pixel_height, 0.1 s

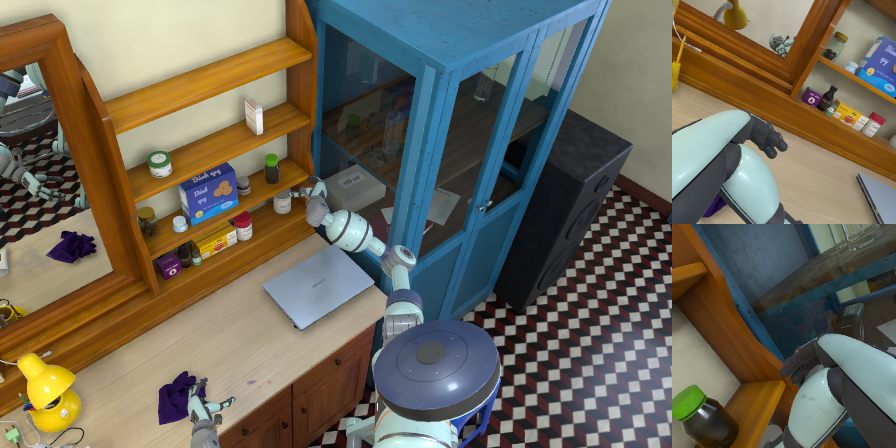R -49 1361 1475, -64 45 62, 69 -3 73, 81, tips 15 -1 124, 24 94 125, 6 95 126, -10 40 66. L -266 1560 798, 43 47 77, 87 0 -49, 86, tips 15 4 124, 24 -97 125, 6 -97 125, -10 -40 66. Camera 1744, 4 72 69, 100 -5 0

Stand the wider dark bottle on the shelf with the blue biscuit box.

R302187383500500500499t500501500i500501500m500501500r500500500 L216391184500500500499t500499500i500501500m500500500r500500500
